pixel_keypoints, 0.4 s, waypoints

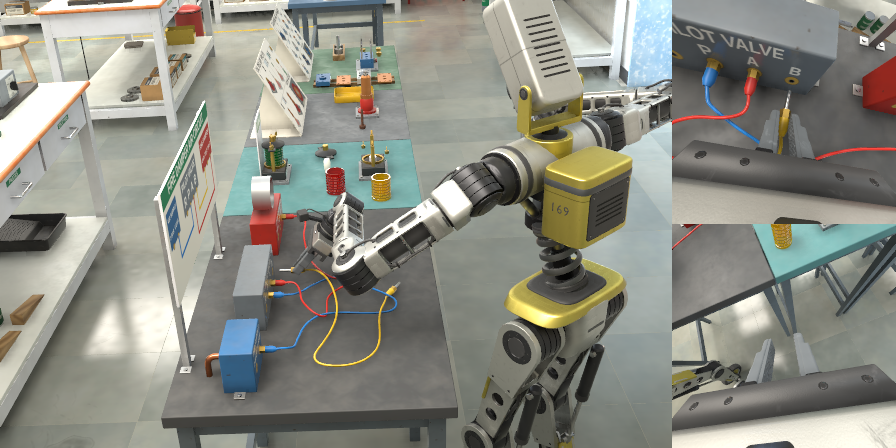R 490 -185 2335, -58 66 48, 20 -46 87, 28. L -94 108 2072, -60 71 37, 2 -45 89, 14. Base. Camera 1088, -6 -89 -46

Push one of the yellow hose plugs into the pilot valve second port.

R700356500670407498671395502 L488513500460561497460567504
